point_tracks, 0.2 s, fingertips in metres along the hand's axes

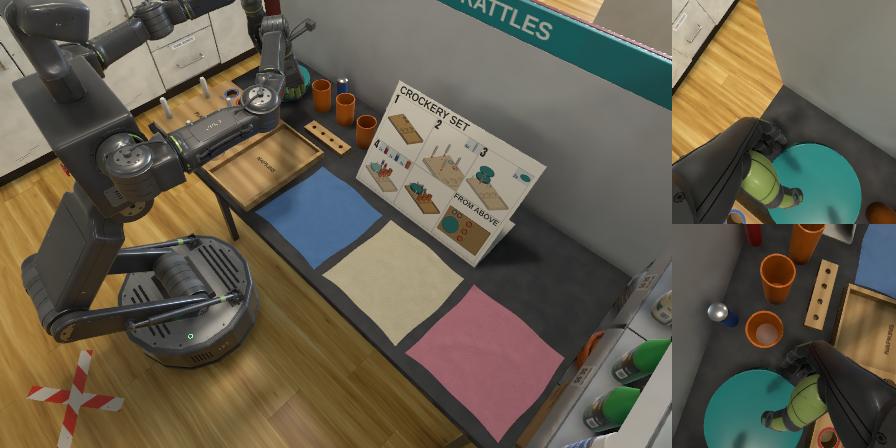R -137 -463 1367, -15 -9 99, 42 90 14, 67, tips 18 4 125, 21 87 125, 4 84 125, -12 82 122, -28 87 109. L -209 -591 1449, 40 86 31, 22 24 -94, 66, tips 13 -4 124, 21 -87 125, 4 -84 125, -12 -82 122, -26 -83 109. Base. Camera 1753, 0 -57 -82
0: (294.5, 69.4, 1.248)
1: (286.7, 66.6, 1.361)
2: (298.4, 92.1, 1.373)
3 thumb: (0.018, 0.004, 0.125)
4 index: (0.021, 0.087, 0.125)
5 middle: (0.004, 0.084, 0.125)
6 ring: (-0.012, 0.082, 0.122)
7 little: (-0.028, 0.087, 0.109)
10: (258.0, 14.3, 1.412)
11: (275.0, 48.2, 1.409)
12: (272.8, 51.8, 1.490)
13 thumb: (0.013, -0.004, 0.124)
14 index: (0.021, -0.087, 0.125)
15 middle: (0.004, -0.084, 0.125)
16 ring: (-0.012, -0.082, 0.122)
17 little: (-0.026, -0.083, 0.109)
base: (0.000, 0.000, 0.000)

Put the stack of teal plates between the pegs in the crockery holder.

0: (294.2, 76.6, 1.270)
1: (286.6, 73.2, 1.382)
2: (298.1, 98.4, 1.394)
3 thumb: (0.018, 0.003, 0.125)
5 middle: (0.004, 0.085, 0.125)
6 ring: (-0.012, 0.083, 0.122)
10: (258.7, 21.6, 1.433)
11: (275.5, 54.9, 1.430)
12: (273.3, 58.2, 1.511)
16 ring: (-0.012, -0.082, 0.121)
17 little: (-0.026, -0.082, 0.109)
